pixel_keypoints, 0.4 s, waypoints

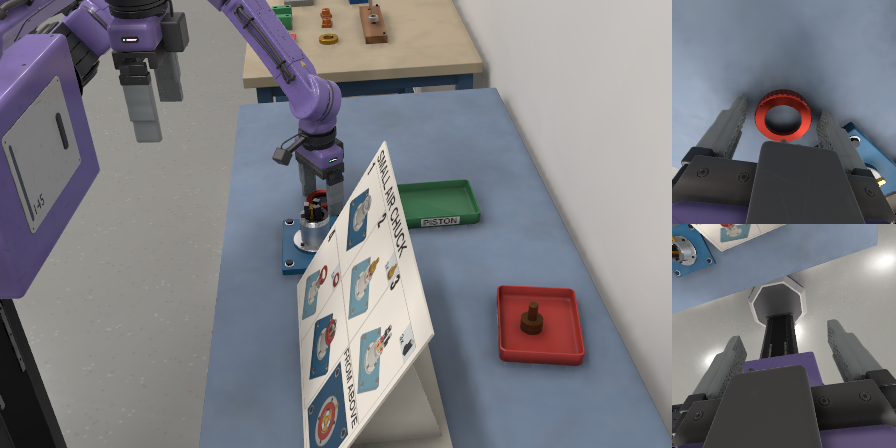R -209 -134 937, 5 82 57, -7 57 -82, 94. L -27 -48 1515, 5 82 57, 56 45 -70, 82. Base. Camera 835, -5 -82 -57

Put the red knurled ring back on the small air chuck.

R305183500 L481378500495471507475449492 B500500500
